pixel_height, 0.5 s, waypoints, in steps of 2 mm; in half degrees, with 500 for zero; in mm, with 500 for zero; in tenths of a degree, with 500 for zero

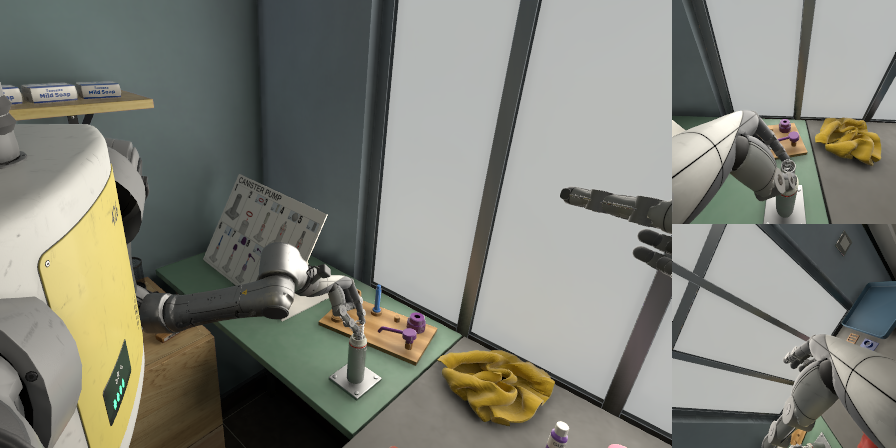R 281 146 377, -29 9 95, 89 41 23, 104, tips 9 -10 133, 25 112 135, 7 113 135, -11 113 131. L 72 581 762, 51 82 -26, -45 0 -90, 8, tips 16 -32 134, 17 -66 135, 7 -48 68, -11 -46 60. Base. Camera 1598, 2 41 91, 100 -4 0

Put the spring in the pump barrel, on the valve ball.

R620210726500500500500i500500500r500500500 L356327500500500500492t500493498i501506498m500500500r500501501 B500500500
